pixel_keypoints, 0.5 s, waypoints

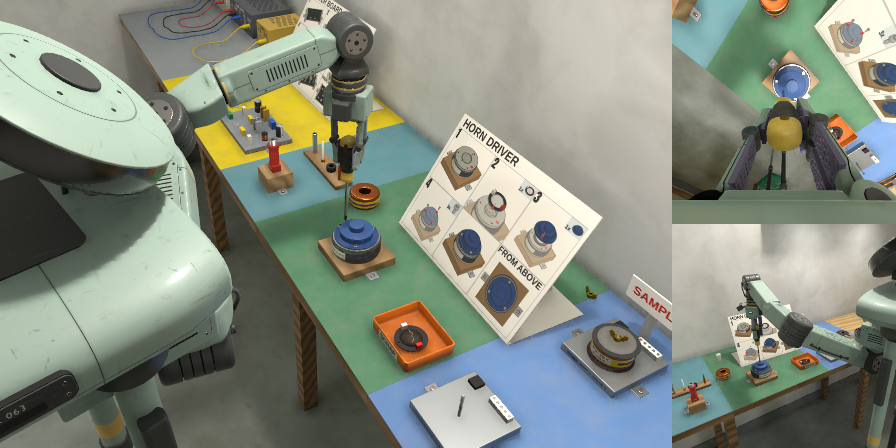R 23 -138 1240, 0 79 62, 94 21 -27, 31. Base. Camera 924, 0 -79 -62

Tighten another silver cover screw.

R504320523500402512506396533 B500500500
